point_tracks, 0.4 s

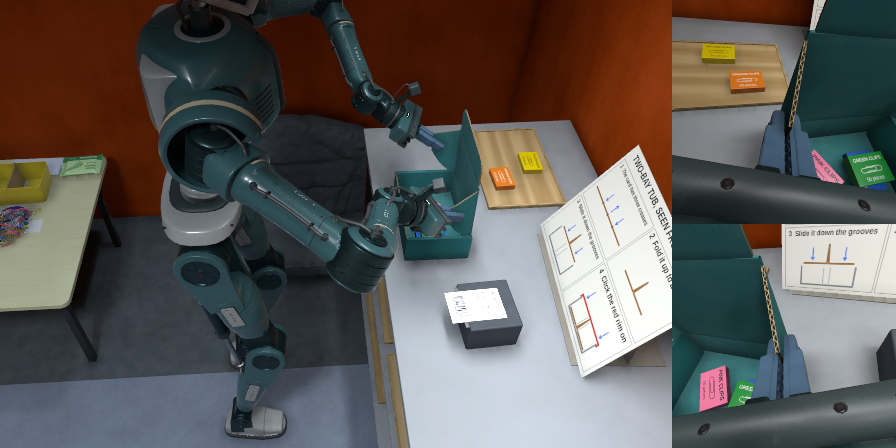R 262 -18 1386, 79 8 61, 41 67 -62, 2. L 248 -193 1546, 84 50 22, -26 72 -64, 2. Base. Camera 1972, 0 -67 -74
0: (416.2, 209.8, 1.313)
1: (452.8, 211.4, 1.393)
2: (458.3, 218.1, 1.379)
10: (396.8, 117.0, 1.520)
11: (436.6, 146.4, 1.539)
12: (438.0, 140.5, 1.553)
base: (0.000, 0.000, 0.000)

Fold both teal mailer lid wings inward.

0: (400.6, 206.4, 1.352)
1: (446.6, 209.9, 1.407)
2: (449.9, 217.3, 1.392)
10: (387.4, 135.4, 1.515)
11: (432.5, 154.1, 1.538)
12: (431.8, 147.5, 1.554)
